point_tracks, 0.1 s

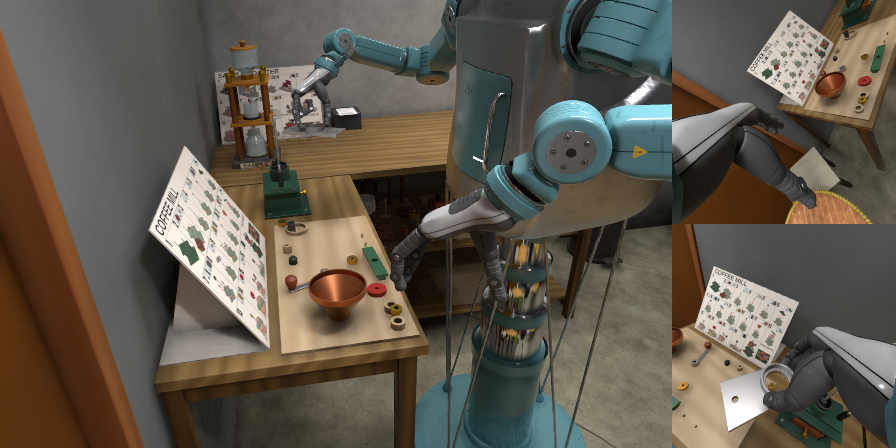R -57 -250 1198, 16 99 3, -96 17 -21, 32, tips 14 15 124, 15 77 125, 6 45 63. L 141 75 598, 5 89 45, 93 12 -34, 96, tips 15 12 123, 21 -106 124, 4 -106 125. Base. Camera 588, -5 -89 -46
0: (304.1, 74.5, 1.194)
1: (322.2, 121.3, 1.203)
2: (302.0, 123.8, 1.192)
3: (0.014, 0.015, 0.124)
4: (0.015, 0.077, 0.125)
5: (0.006, 0.045, 0.063)
10: (455.0, 194.8, 0.544)
11: (497.9, 291.3, 0.579)
12: (403.0, 276.1, 0.618)
13: (0.015, 0.012, 0.123)
14: (0.021, -0.106, 0.124)
15: (0.004, -0.106, 0.125)
base: (0.000, 0.000, 0.000)

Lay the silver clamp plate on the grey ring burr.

0: (300.0, 68.7, 1.207)
1: (311.8, 116.1, 1.210)
2: (297.4, 117.2, 1.208)
3: (0.015, 0.032, 0.121)
4: (0.018, 0.059, 0.122)
10: (455.0, 194.9, 0.544)
11: (497.9, 291.3, 0.579)
12: (403.0, 276.2, 0.618)
